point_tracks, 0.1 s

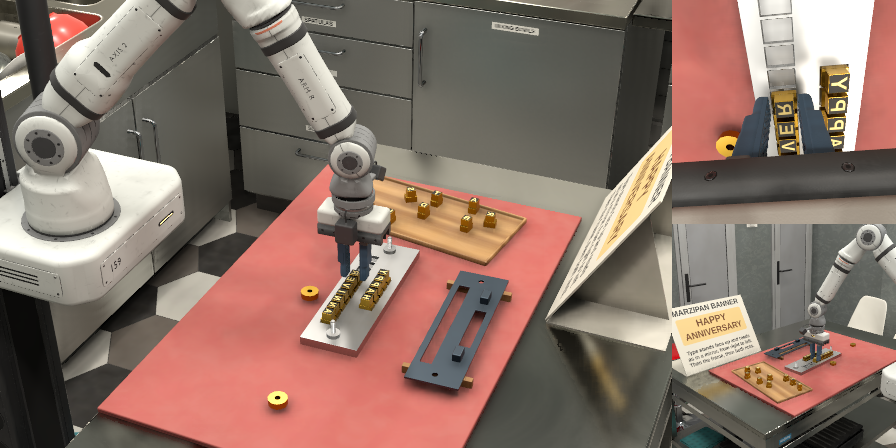R 31 77 1867, 3 85 52, 93 18 -33, 23. Base. Camera 1982, -2 -85 -53
0: (352.7, 207.4, 1.804)
1: (341.9, 266.8, 1.874)
2: (366.0, 271.7, 1.859)
base: (0.000, 0.000, 0.000)

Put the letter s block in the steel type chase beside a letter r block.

0: (353.7, 197.9, 1.800)
1: (342.8, 257.8, 1.870)
2: (367.0, 262.6, 1.856)
